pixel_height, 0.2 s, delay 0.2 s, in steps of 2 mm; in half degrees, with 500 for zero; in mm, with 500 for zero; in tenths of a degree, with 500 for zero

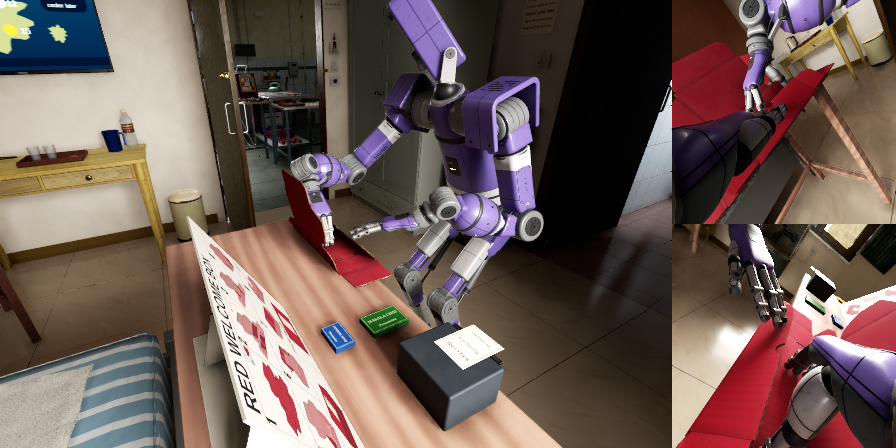R -52 479 939, 0 100 -3, 39 -3 -92, 96, tips 16 -10 123, 21 106 124, 4 107 125, -13 107 122. L 132 496 874, -28 96 4, 94 28 -19, 31, tips 56 -104 75, 27 -145 95, 4 -154 102, -18 -142 101. Base. Camera 1254, -1 43 90, 100 2 0

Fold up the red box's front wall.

R322236382505500500490t499502501i500501499m502483502r500500500 L404247375509499511499t500500500i500500500m501501500r501501501 B500500500
